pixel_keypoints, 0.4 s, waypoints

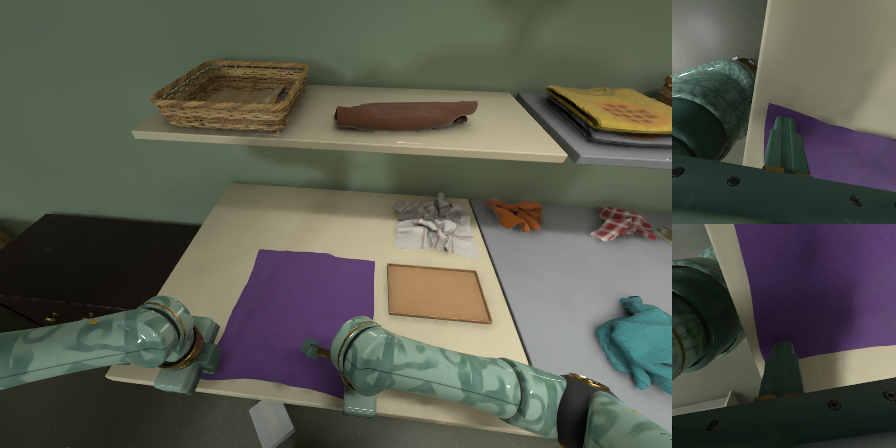R 40 305 497, 0 66 75, 11 -75 65, 0. L -247 283 520, 1 65 76, 10 -75 65, 0. Base. Head 6 46. Camera 1405, 0 -70 -72

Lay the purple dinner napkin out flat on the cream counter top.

R527697481522740473522708494 L346665480377682492370711473 B500500500
